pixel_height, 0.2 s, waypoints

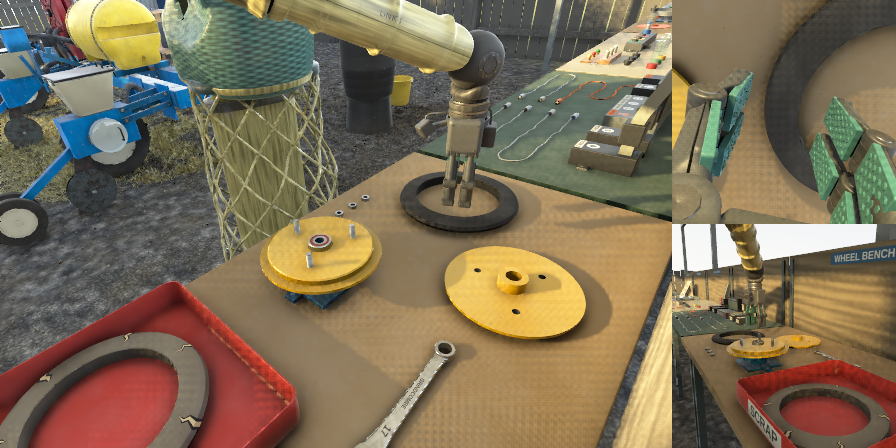R 208 369 648, 0 100 0, 33 0 95, 56. Base. Camera 462, -4 55 83, 100 7 0

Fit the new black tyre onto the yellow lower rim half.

R457195078500501499500 B500500500
